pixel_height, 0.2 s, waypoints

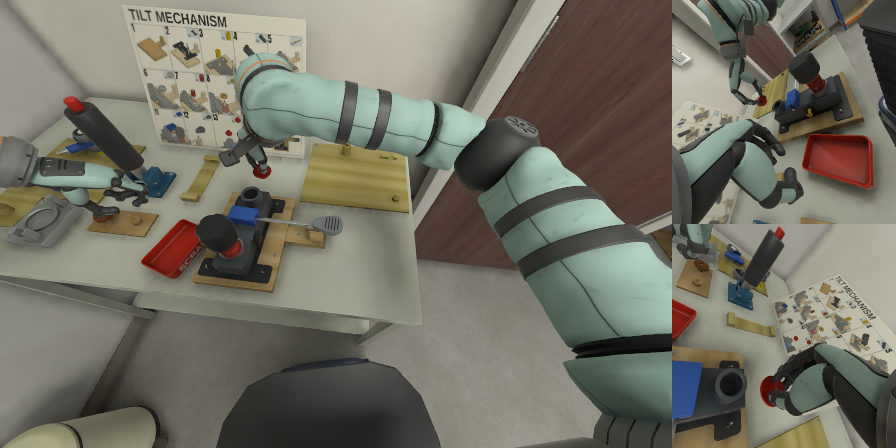R -142 327 338, -1 100 0, -62 0 78, 8, tips 13 30 104, 20 51 105, 5 51 105. L -351 329 230, 0 100 0, -88 0 -48, 10, tips 14 -23 90, 15 -56 91, 5 -36 62. Base. Head -6 42. Camera 440, 3 85 53, 100 -3 0

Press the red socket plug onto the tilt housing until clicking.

R247176112500500500492t501511496i499494498m501495497 L129208111500500500501t500501500i500500500m500500500 B500500500 E500500
